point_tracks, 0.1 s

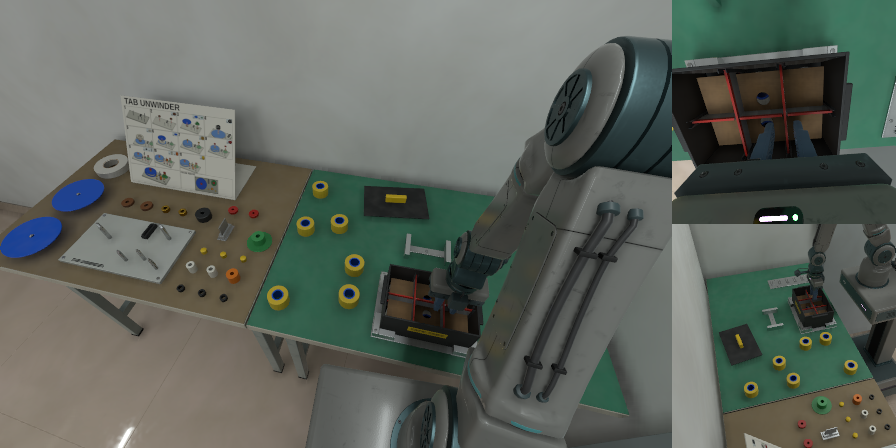R 259 196 721, 0 64 76, 97 17 -14, 27. Base. Camera 1570, 0 -65 -76
0: (460.1, 280.3, 0.629)
1: (434.0, 303.5, 0.724)
2: (454.3, 307.7, 0.718)
base: (0.000, 0.000, 0.000)

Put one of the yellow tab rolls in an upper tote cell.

0: (454.5, 270.3, 0.605)
1: (428.3, 295.7, 0.700)
2: (449.2, 300.0, 0.694)
